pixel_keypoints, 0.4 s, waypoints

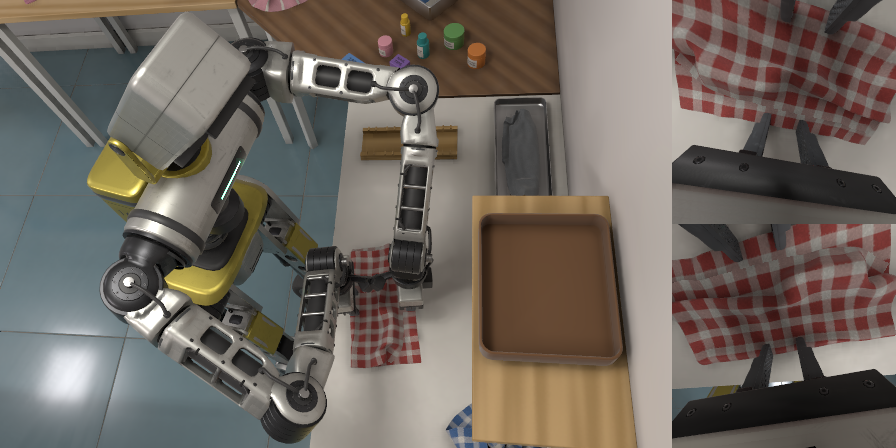R 36 166 1282, 27 44 85, 3 88 -47, 34. L 155 152 1267, 12 46 88, -3 -88 47, 36. Base. Camera 1222, -17 -45 -88

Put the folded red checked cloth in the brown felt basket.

R501584501515595502516634500 L571574501 B500500500
